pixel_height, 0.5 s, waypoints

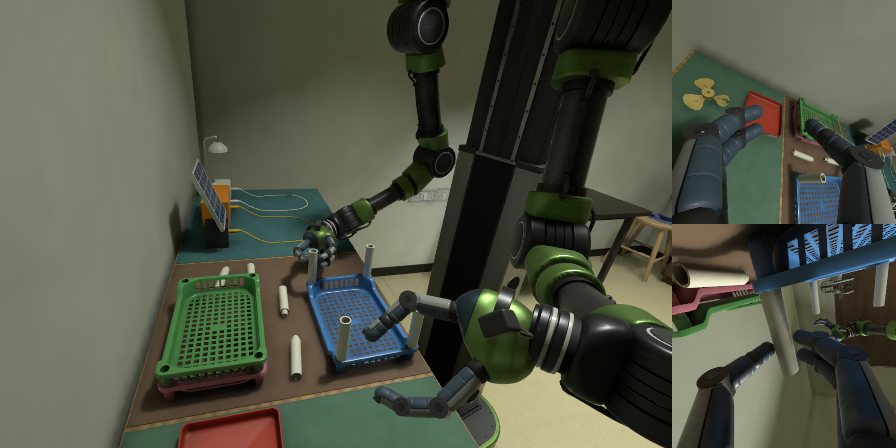R -25 438 720, -9 3 -100, 99 -13 -9, 22, tips 0 -19 144, 12 19 147, -12 22 146. L 72 279 262, -89 45 5, -21 -50 84, 46, tips 0 32 145, 12 -31 147, -12 -31 147. Base. Camera 538, 3 42 91, 100 -7 0

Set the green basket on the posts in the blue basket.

R314248113552508527527t500485501i500514500m500511500 L261346179498517471501t500500500i500500500m500500500 B500500500
